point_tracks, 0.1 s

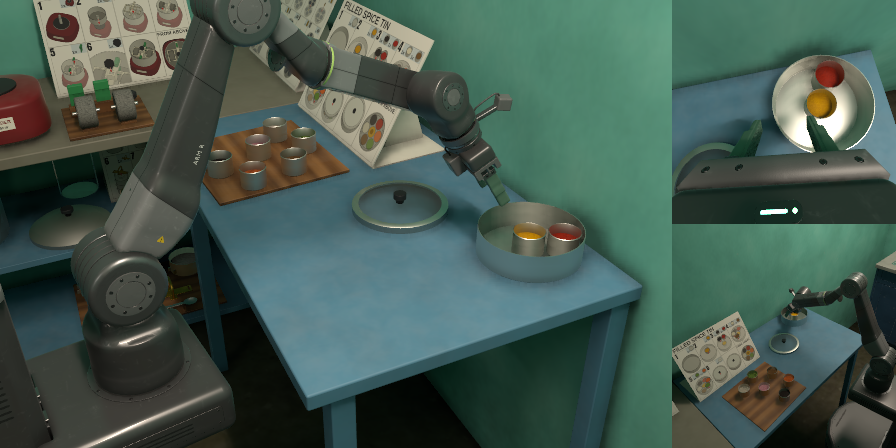R 280 -63 1318, 51 65 56, 29 48 -83, 64. Base. Camera 743, -4 -85 -52
0: (463.9, 139.8, 1.251)
1: (481.0, 177.7, 1.352)
2: (502.6, 198.5, 1.283)
base: (0.000, 0.000, 0.000)

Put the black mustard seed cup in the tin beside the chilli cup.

0: (437.3, 133.7, 1.270)
1: (450.2, 172.6, 1.375)
2: (473.9, 191.8, 1.308)
